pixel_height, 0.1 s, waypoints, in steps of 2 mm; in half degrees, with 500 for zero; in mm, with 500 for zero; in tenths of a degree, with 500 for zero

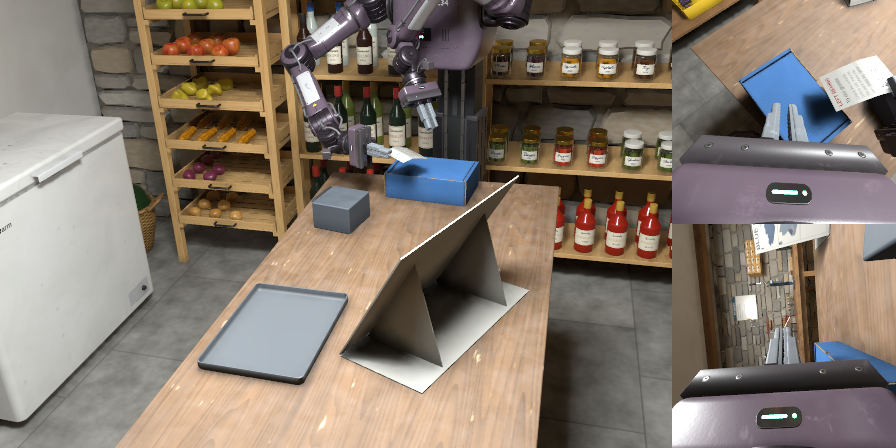R 96 697 1809, 72 0 -70, 0 100 0, 0. L 232 673 1953, 28 76 -58, -90 0 -43, 10. Base. Camera 1694, -3 45 89, 100 6 0

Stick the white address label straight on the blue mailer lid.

R396151497500474500501 L430124511500501500501 B500500500
